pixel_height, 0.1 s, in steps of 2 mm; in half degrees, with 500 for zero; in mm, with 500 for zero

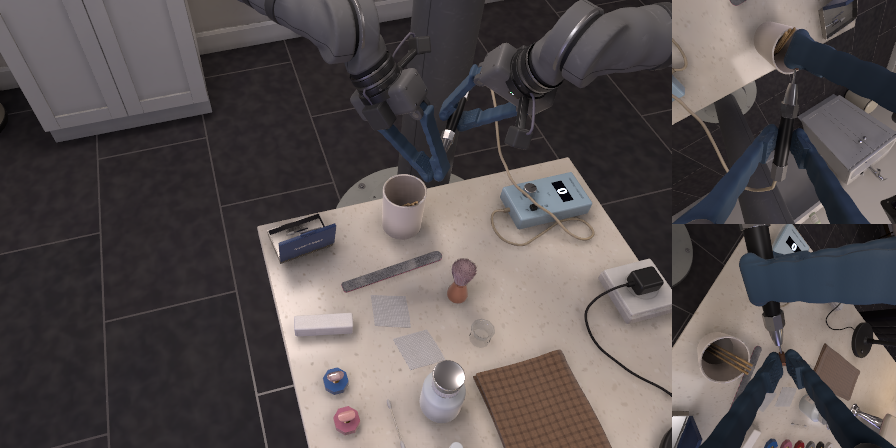R 133 678 606, 52 81 -26, 69 -58 -43, 4. L 173 650 693, -43 81 40, -83 -53 17, 17. Camera 1611, -2 80 60, 100 2 0

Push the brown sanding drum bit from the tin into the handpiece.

R435166467500500500496 L456114481500500500483
